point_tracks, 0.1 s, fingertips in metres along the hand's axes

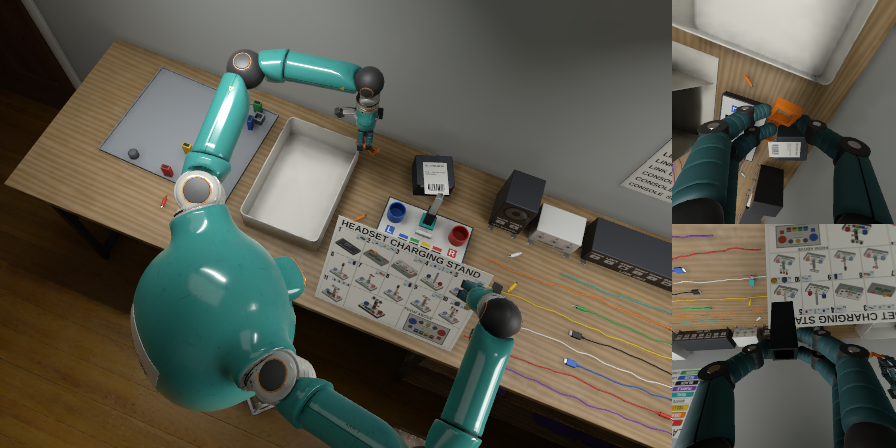R 323 157 1163, 13 -4 99, -92 -37 11, 23, tips 0 -20 145, 12 20 146, -12 20 146. L 80 -237 1459, 0 43 90, 8 -90 43, 22, tips 0 21 146, 12 -21 147, -12 -15 145. Base. Camera 1492, 6 -41 -91
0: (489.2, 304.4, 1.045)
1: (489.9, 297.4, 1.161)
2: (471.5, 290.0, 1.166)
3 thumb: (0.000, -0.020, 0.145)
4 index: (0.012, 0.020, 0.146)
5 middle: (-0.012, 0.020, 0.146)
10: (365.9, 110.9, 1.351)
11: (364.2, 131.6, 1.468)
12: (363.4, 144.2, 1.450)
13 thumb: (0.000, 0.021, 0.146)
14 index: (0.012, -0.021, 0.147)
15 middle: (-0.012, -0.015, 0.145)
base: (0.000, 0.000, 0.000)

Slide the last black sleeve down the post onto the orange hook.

0: (489.4, 304.5, 1.044)
1: (486.8, 296.2, 1.162)
2: (474.8, 291.4, 1.165)
3 thumb: (0.000, -0.007, 0.140)
4 index: (0.012, 0.009, 0.143)
5 middle: (-0.012, 0.009, 0.143)
10: (378.4, 119.0, 1.343)
11: (379.0, 142.2, 1.455)
12: (378.9, 150.3, 1.443)
13 thumb: (0.000, 0.018, 0.144)
14 index: (0.012, -0.013, 0.144)
15 middle: (-0.012, -0.015, 0.146)
